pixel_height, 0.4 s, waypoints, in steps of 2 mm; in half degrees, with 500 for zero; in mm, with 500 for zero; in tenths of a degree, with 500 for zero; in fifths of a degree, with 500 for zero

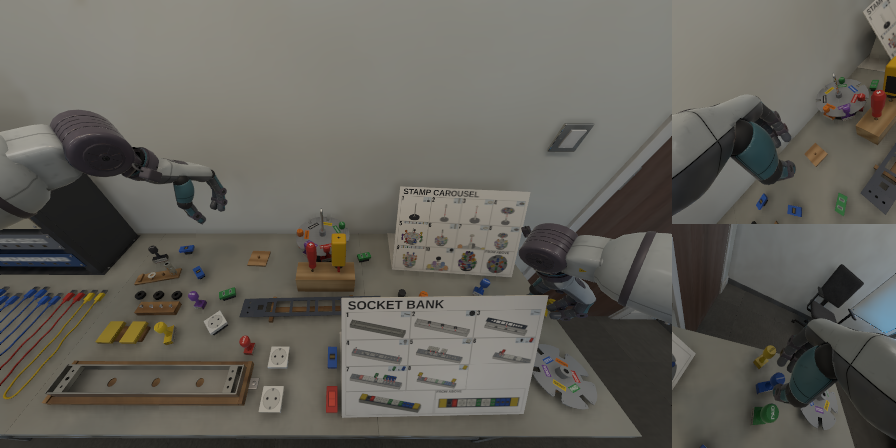R 579 591 308, -1 100 -1, 94 1 -34, 32, tips 21 31 153, 33 85 155, 9 84 154. L -337 371 465, 0 100 1, -36 1 -93, 36, tips 21 -30 153, 34 -86 155, 9 -86 154. Base. Head 0 42. Camera 1458, 0 67 74, 100 0 0

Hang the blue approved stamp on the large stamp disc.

R540309426500500500500t500500500i501500500m500500500 L208209544500500500501t500500500i500500500m500501500 B500500500 E498498
